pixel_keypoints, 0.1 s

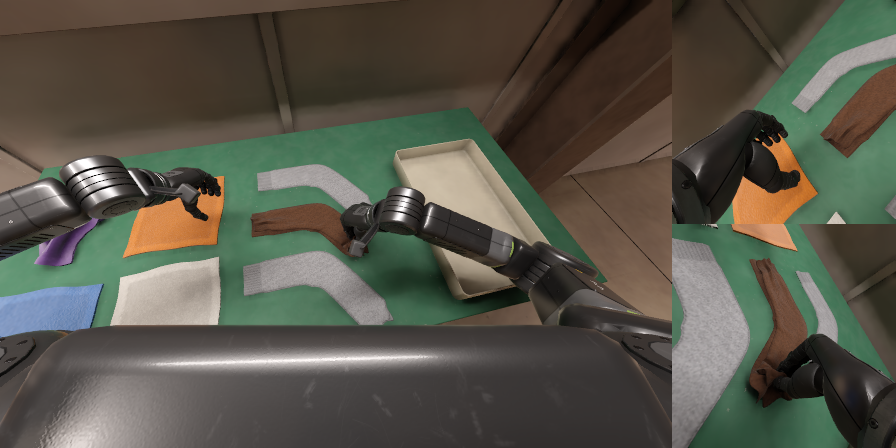R 52 38 606, 9 56 82, -70 -55 45, 0, tips 15 38 125, 20 54 126, 4 53 126, -13 47 122, -27 49 109. L -309 -49 546, 0 48 88, -10 87 -48, 55, tips 15 -12 124, 21 -82 125, 4 -82 125, -13 -82 122, -28 -85 110. Base. Head 0 60. Camera 1406, 0 -48 -88

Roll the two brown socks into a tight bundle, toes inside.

R513472499520519491514512493t505539479i499478490m501489495r500500500l500500500 L343418500367490497380448503t500500500i500500500m500500500r500500500l500500500 B500500500
